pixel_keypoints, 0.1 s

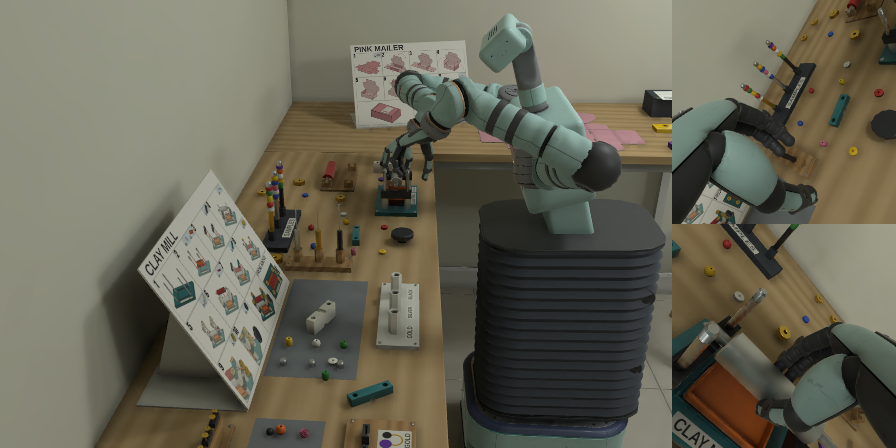R 164 -136 1908, 2 90 43, -100 -1 9, 24, tips 13 22 104, 20 58 105, 5 58 105. L 164 -108 1517, 3 90 43, 86 20 -47, 40, tips 12 -13 105, 20 -66 105, 5 -65 106. Base. Camera 783, -2 -90 -43

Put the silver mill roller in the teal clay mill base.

R560362501566426501555426501t503527489i499485495m500485494 L577342500t500500500i499501500m499500500 B500500500
